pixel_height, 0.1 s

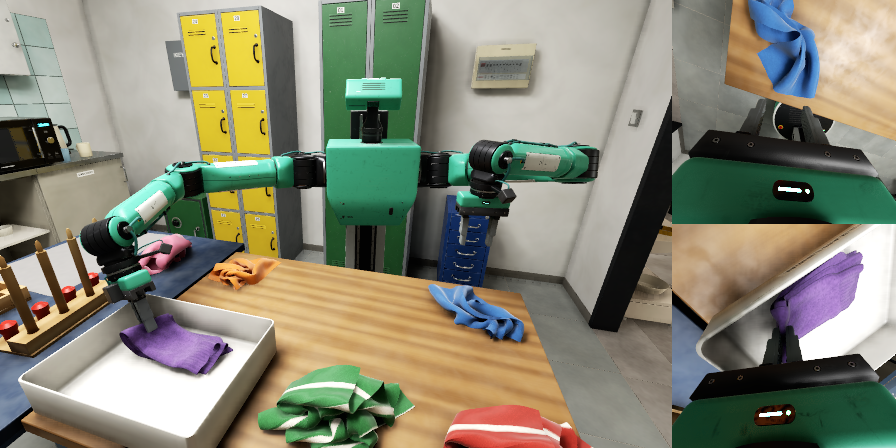R -408 463 557, 31 93 -21, 77 -37 -52, 7. L 351 340 725, 0 100 -1, -99 0 11, 52. Base. Camera 516, 0 38 93, 100 0 0

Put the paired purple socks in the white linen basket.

R147325049499500499500 L475239175500500500500 B500500500
